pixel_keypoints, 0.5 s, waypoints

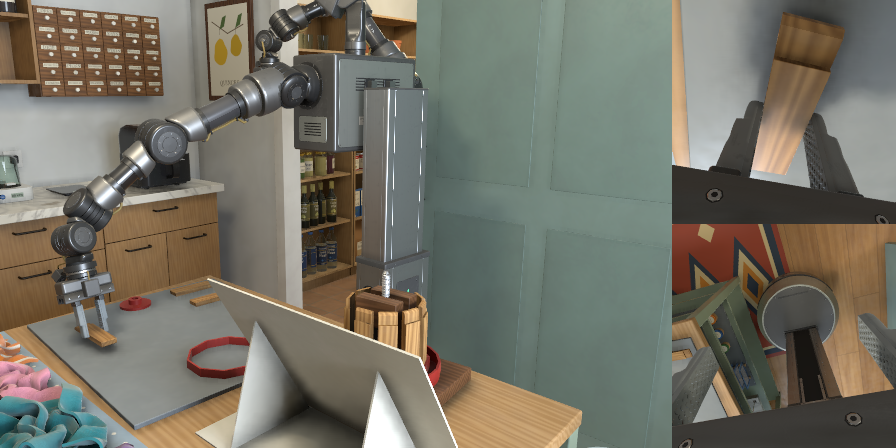R -230 -424 2025, 0 97 22, 71 -16 69, 110. L -543 237 1295, 20 98 5, 69 -18 71, 33. Base. Camera 563, 0 -97 -22

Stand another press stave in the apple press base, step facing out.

R433267500 L256567498278641489257649498
